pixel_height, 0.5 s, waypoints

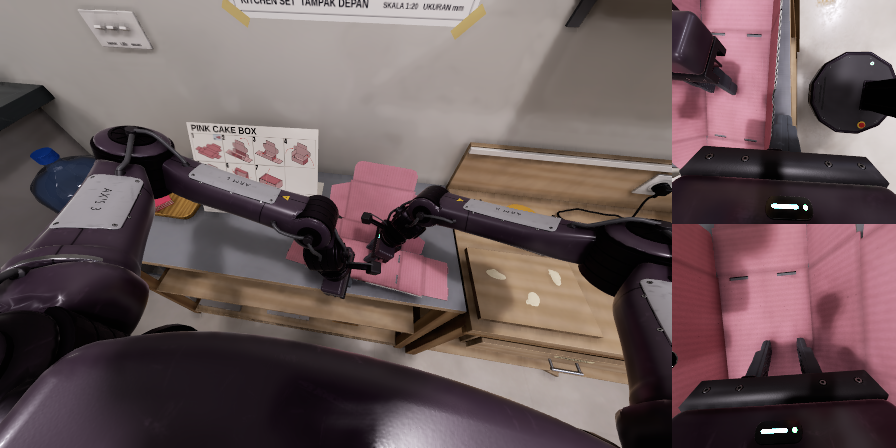R 105 639 343, -35 93 10, 27 0 96, 36. L 29 585 225, 24 97 9, -26 15 -95, 0. Base. Head 13 54. Camera 657, 0 81 58, 100 0 0

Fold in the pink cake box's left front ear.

R368254009500499500501 L311253088490498527549 B500500500 E499500
